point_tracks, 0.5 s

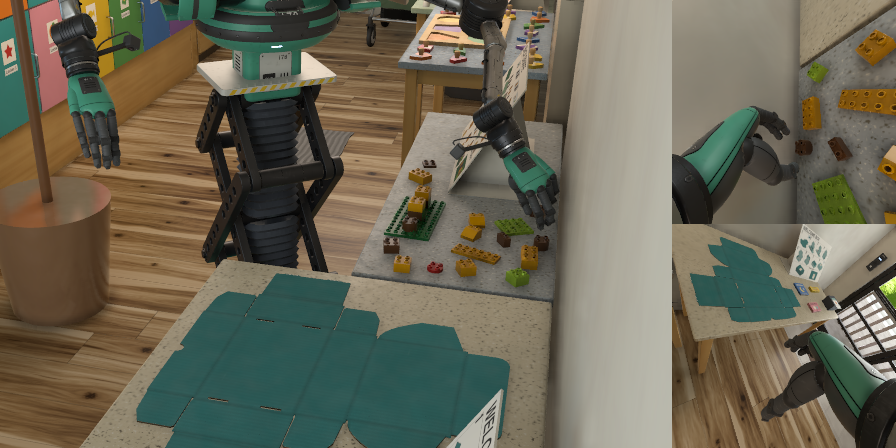R -422 -137 1643, -2 90 44, 44 40 -81, 96, tips 15 -12 123, 21 106 124, 4 106 125, -13 107 122, -28 104 102. L 403 -17 1814, 33 78 53, -35 -41 84, 46, tips 15 -16 124, 24 -77 126, 7 -77 125, -10 -41 65, -22 -40 59. Base. Camera 843, 2 -90 -44
0: (97.9, 84.9, 1.590)
1: (97.3, 138.0, 1.689)
2: (112.0, 159.1, 1.596)
3: (0.015, -0.012, 0.123)
4: (0.021, 0.106, 0.124)
5: (0.004, 0.106, 0.125)
6: (-0.013, 0.107, 0.122)
7: (-0.028, 0.104, 0.102)
10: (521.2, 166.2, 1.751)
11: (526.0, 208.2, 1.842)
12: (543.4, 221.4, 1.787)
13: (0.015, -0.016, 0.124)
14: (0.024, -0.077, 0.126)
15: (0.007, -0.077, 0.125)
16: (-0.010, -0.041, 0.065)
17: (-0.022, -0.040, 0.059)
base: (0.000, 0.000, 0.000)

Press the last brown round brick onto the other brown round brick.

0: (97.8, 85.0, 1.590)
1: (97.3, 138.1, 1.689)
2: (111.9, 159.2, 1.596)
10: (526.2, 176.2, 1.756)
11: (533.6, 217.7, 1.844)
12: (549.6, 231.1, 1.788)
17: (-0.021, -0.040, 0.059)
